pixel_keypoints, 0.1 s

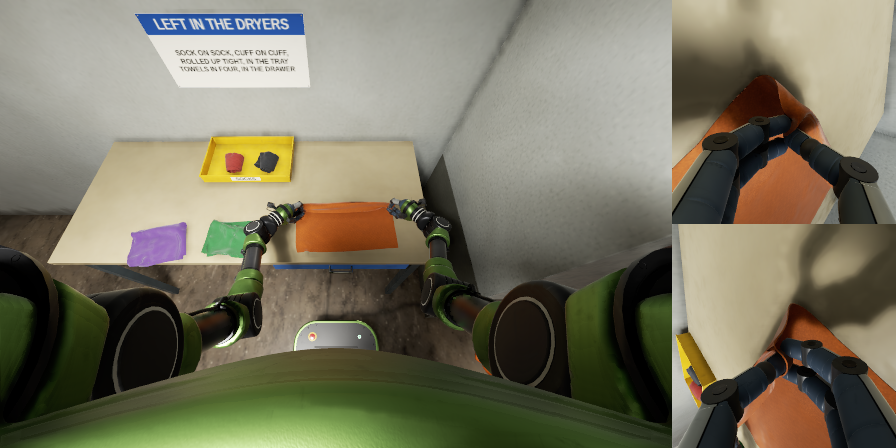R 237 -71 1048, -40 -15 90, 48 81 35, 0, tips 0 -2 145, 12 6 147, -12 2 147. L -152 -53 1040, 41 -14 90, 50 -80 -35, 0, tips 0 8 144, 12 -3 146, -12 -3 146. Base. Head 0 63. Camera 1784, 0 -45 -89

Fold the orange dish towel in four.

R573485494553479494556485494t500523486i500481490m500481489 L447493493465485494463491494t500479488i500516492m500517491 B500500500 E500500
